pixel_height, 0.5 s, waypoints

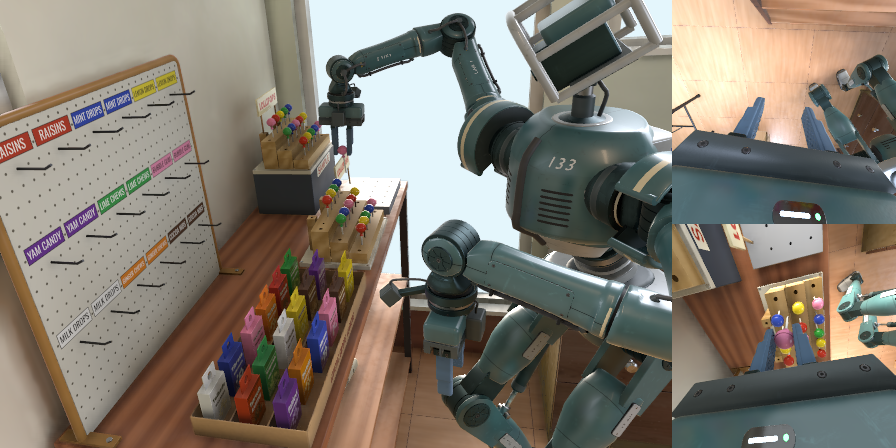R -21 458 1374, -5 100 2, 97 5 -23, 24. L 121 562 625, 0 100 0, 42 0 91, 53. Base. Camera 686, -4 44 90, 100 9 0

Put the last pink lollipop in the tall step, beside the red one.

R324159246500500504496 L450371124500500500500 B500500500
